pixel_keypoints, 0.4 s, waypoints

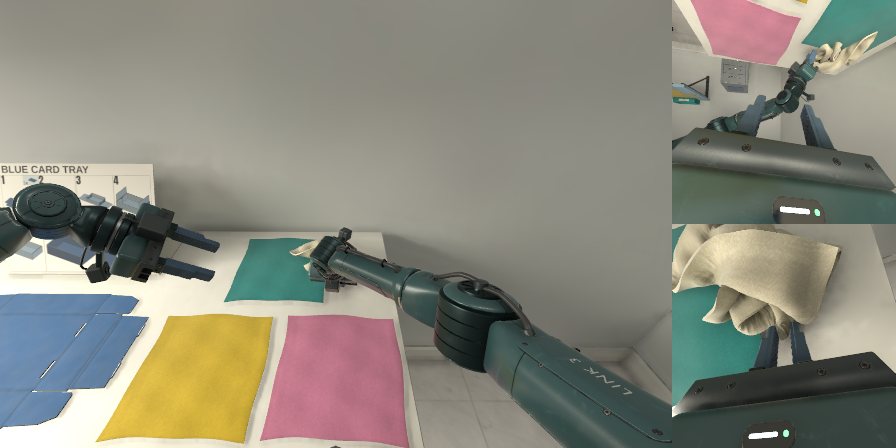R 3 152 766, 8 43 90, 99 8 -12, 18. L -216 60 492, 77 36 53, -14 -71 69, 50. Base. Head 0 35. Camera 1364, 0 -81 -58

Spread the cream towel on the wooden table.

R496565502495585501505587503 L292515500 B500500500
